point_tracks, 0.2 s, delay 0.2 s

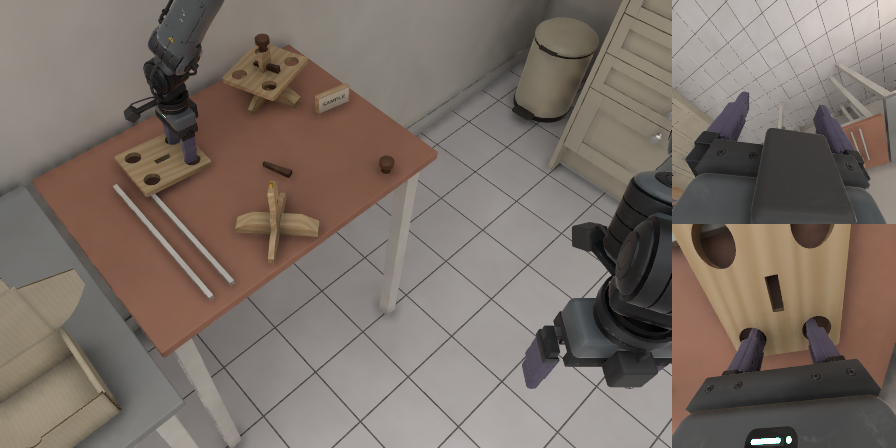R -351 -172 1266, -6 63 77, -65 -61 45, 59. L 262 158 593, 0 59 81, -100 0 0, 94. Base. Camera 935, 0 -59 -81
0: (172.8, 105.6, 1.174)
1: (190.7, 157.1, 1.249)
2: (172.2, 138.1, 1.284)
10: (627.3, 320.4, 0.497)
11: (526.5, 371.1, 0.593)
12: (633.2, 371.1, 0.593)
base: (0.000, 0.000, 0.000)

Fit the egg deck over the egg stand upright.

0: (170.7, 89.9, 1.132)
1: (184.2, 139.1, 1.216)
2: (174.3, 129.4, 1.233)
10: (627.2, 320.4, 0.497)
11: (526.4, 371.0, 0.593)
12: (633.1, 371.0, 0.593)
